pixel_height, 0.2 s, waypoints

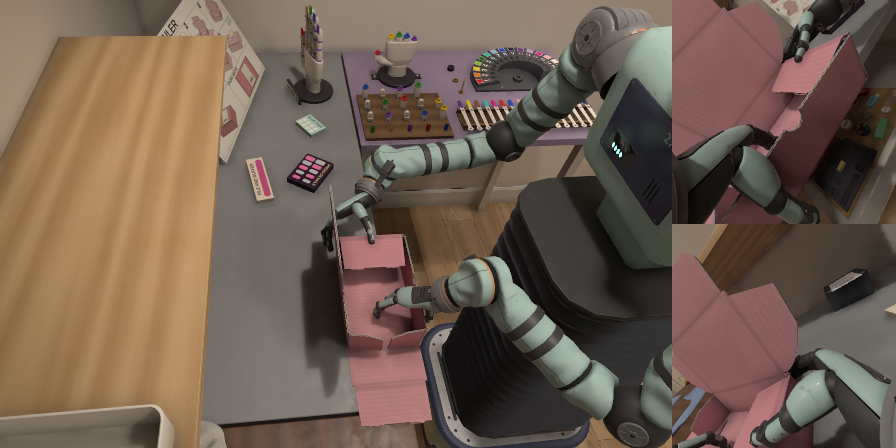R 69 773 584, 11 22 -97, -98 17 -8, 71, tips 13 -3 104, 18 81 105, 4 81 105. L 174 825 450, -4 100 1, 99 4 -15, 81, tips 14 5 103, 18 -89 104, 3 -90 105. Base. Camera 837, 4 77 63, 100 -5 0

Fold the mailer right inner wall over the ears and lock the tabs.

R349242058501499501505t482495495i500500500m500500500 L402317002499500495498t499500500i500500500m499507502 B500500500
